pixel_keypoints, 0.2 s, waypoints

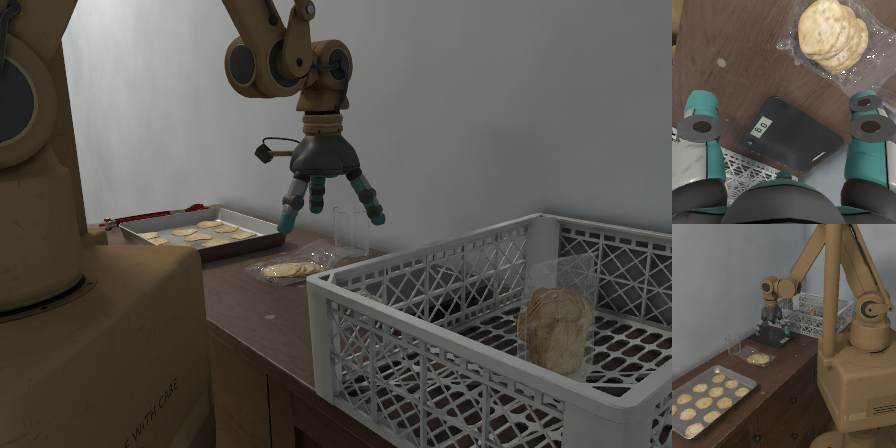R -15 -17 843, 4 97 22, 72 -18 67, 133, tips 0 -81 120, 69 40 120, -69 40 120. Camera 308, -3 -97 -23

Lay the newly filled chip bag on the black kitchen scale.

R468377548434501550506476545t500500500i500500500m500500500
